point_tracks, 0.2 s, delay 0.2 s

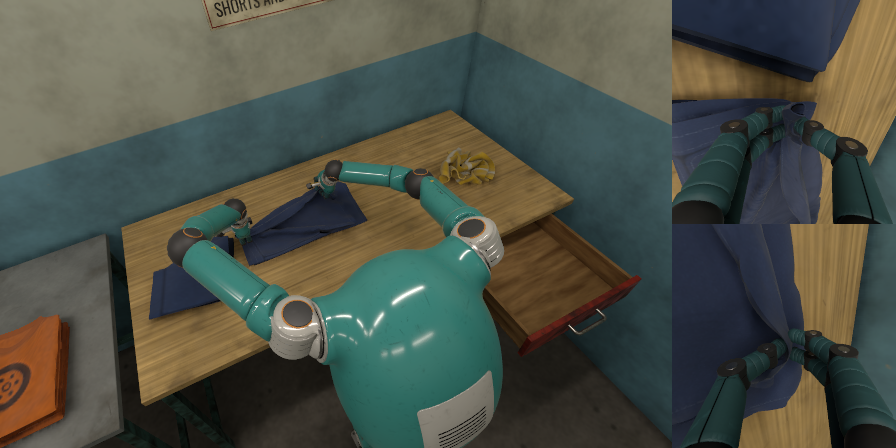R -61 -136 1523, -24 20 95, -38 -92 10, 0, tips 0 -5 146, 12 12 147, -12 11 146. L -336 48 1390, -9 39 92, -43 -84 32, 2, tips 0 18 145, 12 -2 146, -12 -1 145. Base. Camera 1871, -8 -67 -73
0: (326.6, 179.9, 1.410)
1: (320.9, 191.5, 1.522)
2: (319.0, 186.9, 1.524)
3: (0.000, -0.005, 0.146)
4: (0.012, 0.012, 0.147)
5: (-0.012, 0.011, 0.146)
10: (238.7, 223.4, 1.280)
11: (242.2, 233.6, 1.393)
12: (244.3, 238.7, 1.386)
13: (0.000, 0.018, 0.145)
14: (0.012, -0.002, 0.146)
15: (-0.012, -0.001, 0.145)
base: (0.000, 0.000, 0.000)

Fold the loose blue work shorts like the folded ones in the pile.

0: (326.8, 181.3, 1.420)
1: (320.9, 192.5, 1.533)
2: (319.0, 187.9, 1.535)
3: (0.000, 0.019, 0.131)
4: (0.012, -0.008, 0.138)
5: (-0.012, -0.008, 0.138)
10: (238.9, 224.0, 1.285)
11: (242.3, 234.1, 1.399)
12: (244.3, 238.8, 1.392)
13: (0.000, -0.005, 0.134)
14: (0.012, 0.014, 0.136)
15: (-0.012, 0.014, 0.137)
